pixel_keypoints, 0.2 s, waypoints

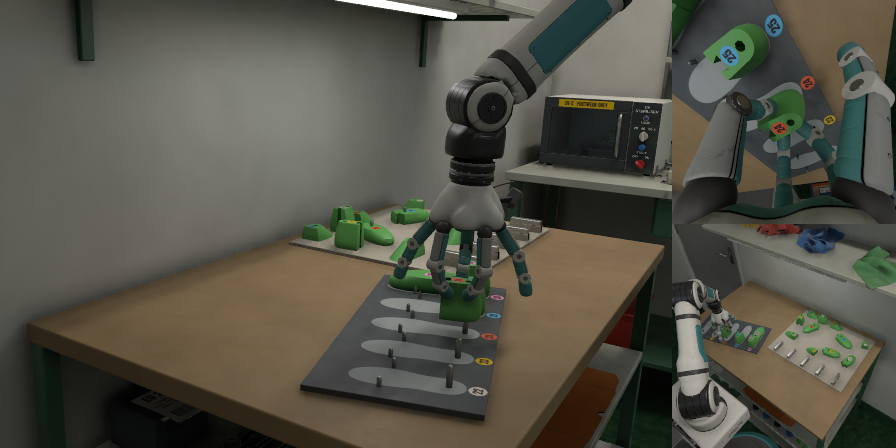R 174 88 968, -6 97 25, -26 22 -94, 32, tips 0 -26 146, 89 -29 145, 13 17 146, -14 19 146, -90 -29 145. Base. Camera 385, 3 -97 -23

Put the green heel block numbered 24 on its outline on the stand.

R631474501623592494621604508t500509496i500500500m500493497r499494498l500500500 B500500500
